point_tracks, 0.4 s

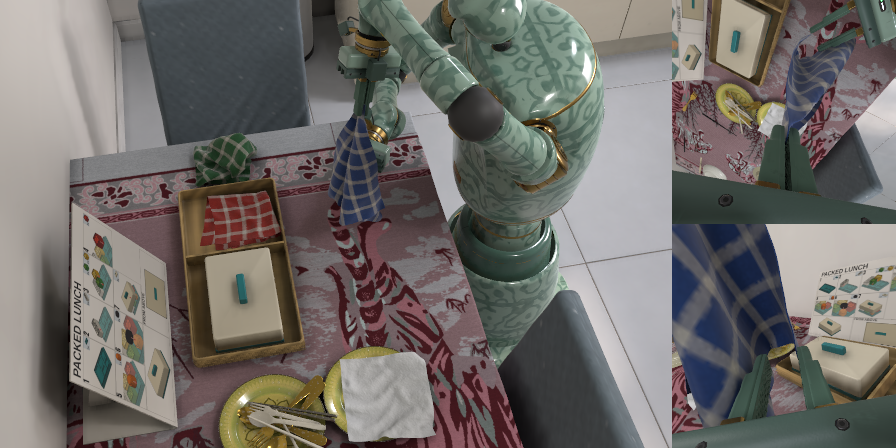R 17 -98 1868, -48 69 -54, -88 -37 30, 27. L 49 -224 1642, -14 84 53, 92 -9 39, 2. Base. Camera 1629, -1 -61 -79
0: (367.8, 143.9, 1.933)
1: (352.3, 182.6, 1.861)
2: (333.6, 175.1, 1.875)
10: (370.3, 49.1, 1.578)
11: (365.3, 107.4, 1.646)
12: (355.1, 107.8, 1.638)
base: (0.000, 0.000, 0.000)

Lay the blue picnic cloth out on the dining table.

0: (364.7, 146.6, 1.926)
1: (345.8, 184.8, 1.856)
2: (327.8, 176.4, 1.872)
10: (370.3, 49.2, 1.578)
11: (364.9, 107.5, 1.646)
12: (355.5, 107.8, 1.638)
